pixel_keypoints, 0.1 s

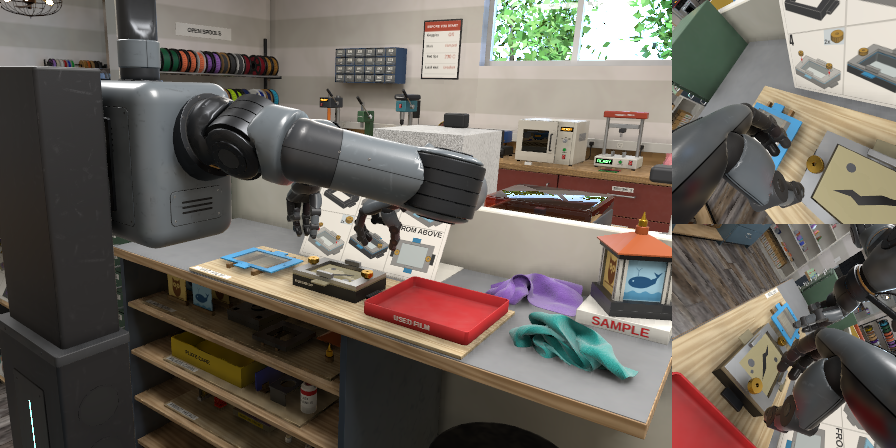R 94 37 1216, 8 85 52, -85 -22 48, 46, tips 17 16 123, 26 78 124, 6 78 125, -13 40 66. L -67 16 1335, 2 100 9, 42 7 -90, 45, tips 17 -16 124, 26 -78 125, 6 -78 124, -13 -40 67. Base. Camera 473, 2 -97 -24

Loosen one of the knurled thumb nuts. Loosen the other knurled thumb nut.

R534454530547537508523524521t500500500i500501500m500500500r500500500 L473440495481518501467510504t500500500i500500500m500500500r500500500 B500500500
